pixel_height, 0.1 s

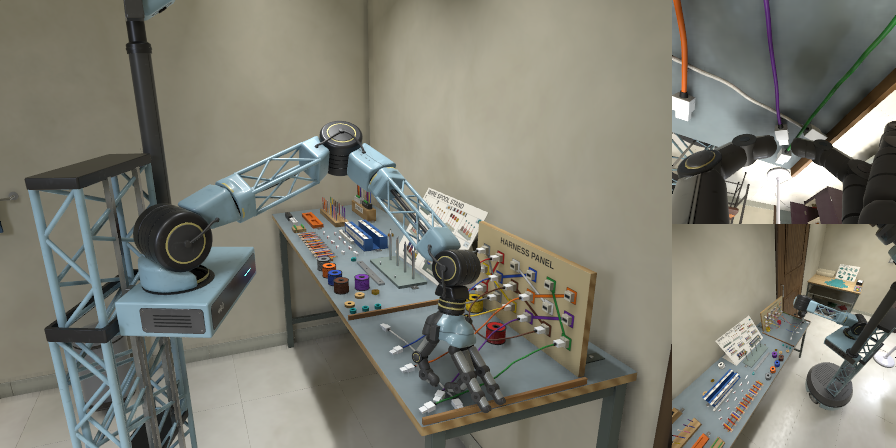R 215 690 967, -14 97 -21, 71 -5 -70, 16, tips 0 -21 158, 30 125 157, 0 18 160, -30 123 159. Base. Camera 719, -1 29 96, 100 4 0

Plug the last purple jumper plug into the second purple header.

R440393012500499500501t500500500i500500500m500500500r500502498 B500500500
